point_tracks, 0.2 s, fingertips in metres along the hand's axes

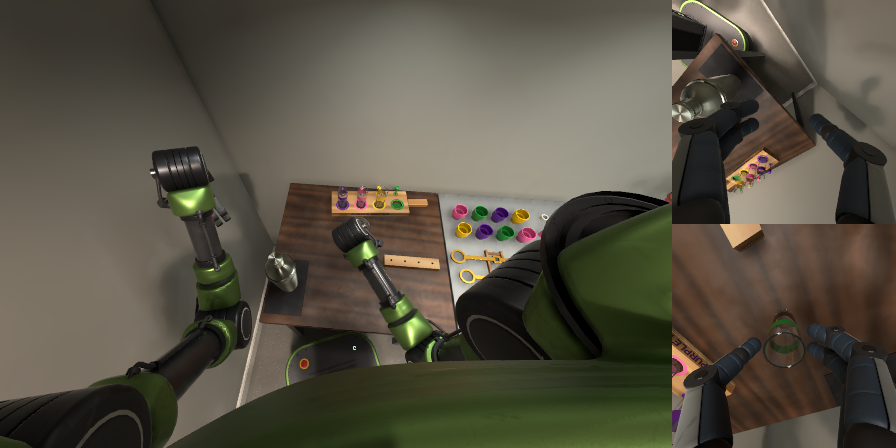R 67 84 864, 0 50 87, -42 78 -45, 50, tips 0 -34 145, 12 33 146, -12 33 146. L -326 -36 670, 0 50 87, -66 -66 37, 56, tips 0 37 146, 12 -35 146, -12 -35 146. Base. Head -15 60. Camera 885, 0 -50 -87
0: (356.9, 230.8, 0.760)
1: (358.2, 238.8, 0.880)
2: (350.3, 255.5, 0.848)
3 thumb: (0.000, -0.034, 0.145)
4 index: (0.012, 0.033, 0.146)
5 middle: (-0.012, 0.033, 0.146)
10: (192.3, 181.4, 0.566)
11: (207.9, 201.1, 0.684)
12: (221.2, 218.9, 0.656)
13 thumb: (0.000, 0.037, 0.146)
14 index: (0.012, -0.035, 0.146)
15 middle: (-0.012, -0.035, 0.146)
base: (0.000, 0.000, 0.000)
head: (-0.269, 1.047)

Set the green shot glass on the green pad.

0: (357.0, 230.8, 0.760)
1: (357.7, 239.9, 0.878)
2: (350.9, 254.3, 0.850)
3 thumb: (0.000, -0.029, 0.145)
4 index: (0.012, 0.028, 0.146)
5 middle: (-0.012, 0.028, 0.146)
10: (192.3, 181.4, 0.565)
11: (207.8, 201.1, 0.684)
12: (221.2, 218.9, 0.656)
13 thumb: (0.000, 0.037, 0.145)
14 index: (0.012, -0.036, 0.146)
15 middle: (-0.012, -0.036, 0.146)
